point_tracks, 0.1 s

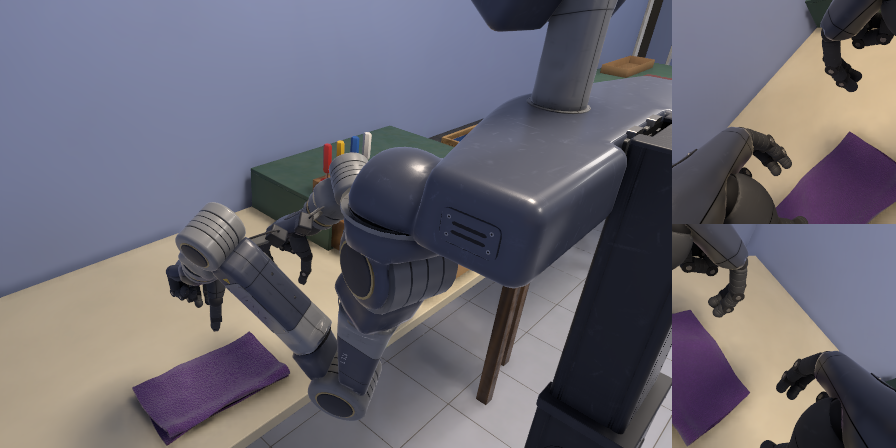R -91 88 969, -4 87 49, -88 -26 39, 52, tips 15 14 124, 23 80 126, 6 80 125, -10 40 66, -21 39 60. L -208 142 868, -4 87 49, 47 45 -76, 51, tips 15 -14 125, 24 -80 125, 6 -80 125, -10 -40 66, -21 -39 60. Base. Camera 1538, 4 -87 -49
0: (285.4, 213.4, 0.911)
1: (302.3, 276.9, 0.955)
2: (269.3, 265.3, 0.983)
3: (0.015, 0.014, 0.124)
4: (0.023, 0.080, 0.126)
5: (0.006, 0.080, 0.125)
6: (-0.010, 0.040, 0.066)
7: (-0.021, 0.039, 0.060)
10: (202.4, 247.5, 0.810)
11: (214.6, 322.3, 0.841)
12: (202.1, 297.3, 0.895)
13: (0.015, -0.014, 0.125)
14: (0.024, -0.080, 0.125)
15: (0.006, -0.080, 0.125)
16: (-0.010, -0.040, 0.066)
17: (-0.021, -0.039, 0.060)
base: (0.000, 0.000, 0.000)

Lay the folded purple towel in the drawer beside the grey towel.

0: (285.9, 213.1, 0.911)
1: (302.7, 276.6, 0.956)
2: (269.7, 265.0, 0.984)
3: (0.015, 0.013, 0.124)
4: (0.024, 0.080, 0.126)
5: (0.006, 0.080, 0.126)
6: (-0.010, 0.040, 0.067)
10: (203.1, 247.0, 0.810)
11: (215.1, 321.9, 0.842)
12: (202.6, 296.9, 0.896)
16: (-0.010, -0.041, 0.067)
base: (0.000, 0.041, 0.000)
